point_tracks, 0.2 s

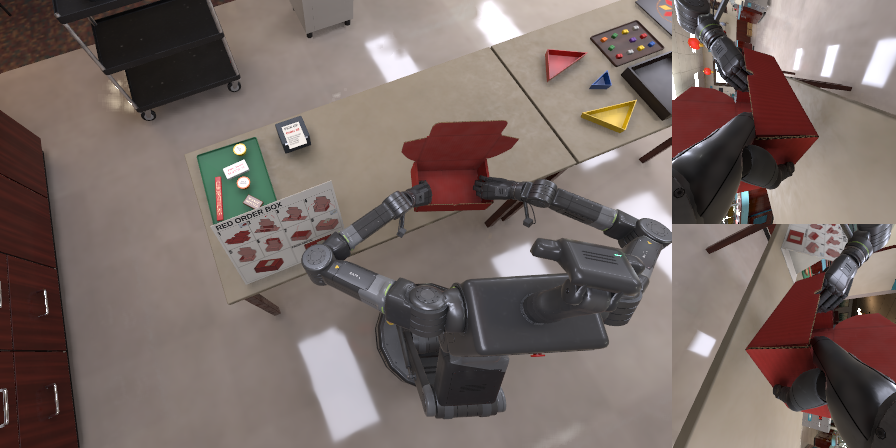R 540 -129 1288, 0 -28 96, -100 5 1, 5, tips 15 37 124, 21 56 125, 4 57 124, -12 58 121, -27 58 109. L 292 -109 1289, -1 -30 95, -100 8 1, 5, tips 13 -35 124, 21 -55 125, 4 -56 124, -12 -57 121, -27 -57 109. Base. Camera 1309, -3 -35 -94
0: (496.3, 194.4, 1.173)
1: (485.3, 187.6, 1.288)
2: (478.4, 188.0, 1.288)
3: (0.015, 0.037, 0.124)
4: (0.021, 0.056, 0.125)
5: (0.004, 0.057, 0.124)
6: (-0.012, 0.058, 0.121)
7: (-0.027, 0.058, 0.109)
10: (422.7, 200.9, 1.175)
11: (411.1, 193.5, 1.289)
12: (418.0, 193.0, 1.289)
13: (0.013, -0.035, 0.124)
14: (0.021, -0.055, 0.125)
15: (0.004, -0.056, 0.124)
16: (-0.012, -0.057, 0.121)
17: (-0.027, -0.057, 0.109)
base: (0.000, 0.000, 0.000)

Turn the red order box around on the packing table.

0: (496.0, 194.5, 1.172)
1: (484.3, 187.8, 1.287)
2: (478.9, 188.1, 1.288)
3: (0.016, 0.051, 0.119)
4: (0.021, 0.051, 0.122)
5: (0.004, 0.053, 0.123)
7: (-0.027, 0.059, 0.109)
10: (422.6, 201.1, 1.174)
11: (411.8, 193.5, 1.289)
12: (417.2, 193.1, 1.289)
13: (0.015, -0.047, 0.120)
14: (0.020, -0.049, 0.123)
15: (0.004, -0.054, 0.124)
16: (-0.012, -0.056, 0.121)
base: (-0.040, 0.051, -0.058)
